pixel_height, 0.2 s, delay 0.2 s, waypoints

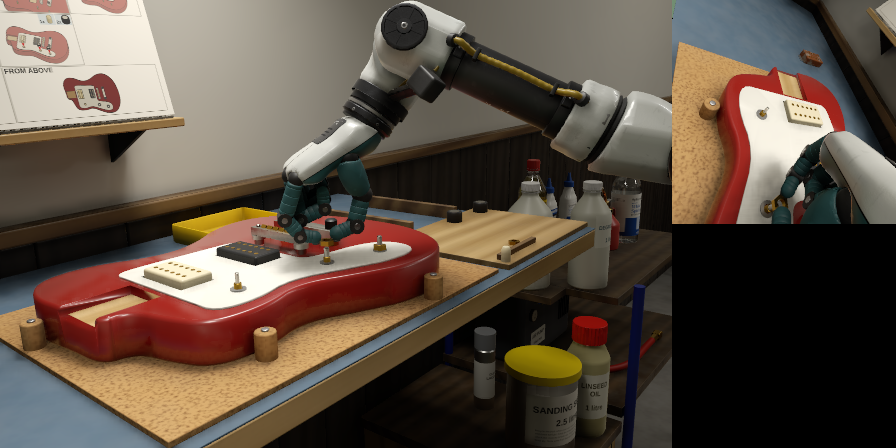R -20 185 665, 0 100 0, -97 0 -23, 3, tips 18 34 106, 18 58 108, 7 45 63, -10 43 56, -22 42 51. Base. Camera 258, -1 24 97, 100 4 0

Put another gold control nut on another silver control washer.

R324252063500500500498t501507497i501494496m500500501r500499501l500500500 B500500500
